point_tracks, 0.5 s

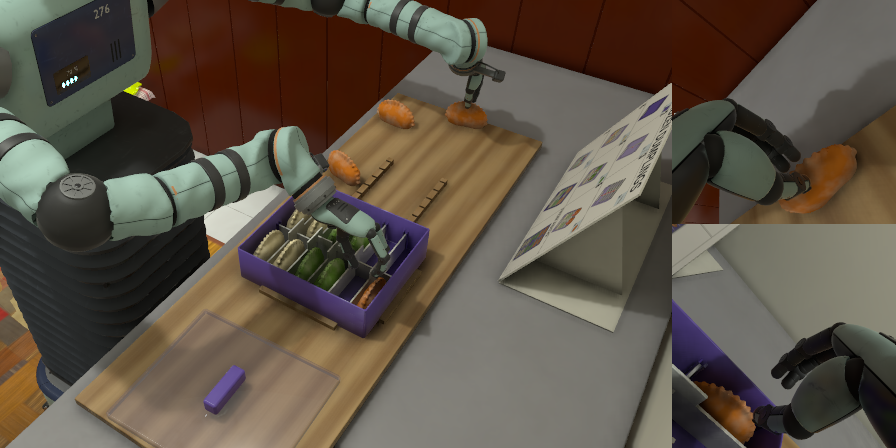R 44 59 998, 19 84 52, 82 15 -55, 28, tips 13 19 105, 18 60 105, 4 60 105. L 277 -256 1400, -1 73 69, -41 62 -67, 12, tips 13 -27 105, 18 -52 106, 4 -52 106. Base. Camera 842, 1 -73 -68
0: (350.0, 193.4, 0.936)
1: (351.1, 260.4, 1.011)
2: (378.5, 266.5, 0.985)
3: (0.013, 0.019, 0.105)
4: (0.018, 0.060, 0.105)
5: (0.004, 0.060, 0.105)
10: (478.4, 46.0, 1.317)
11: (467.0, 102.7, 1.389)
12: (471.4, 94.8, 1.411)
13: (0.013, -0.027, 0.105)
14: (0.018, -0.052, 0.106)
15: (0.004, -0.052, 0.106)
base: (0.000, 0.000, 0.000)

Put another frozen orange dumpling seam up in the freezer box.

0: (297.5, 222.4, 0.872)
1: (293.4, 285.8, 0.957)
2: (326.6, 297.5, 0.930)
3: (0.013, 0.015, 0.104)
4: (0.018, 0.064, 0.105)
5: (0.004, 0.063, 0.105)
10: (477.5, 48.8, 1.321)
11: (467.1, 103.8, 1.397)
12: (469.9, 98.9, 1.410)
13: (0.013, -0.038, 0.103)
14: (0.018, -0.044, 0.105)
15: (0.004, -0.046, 0.105)
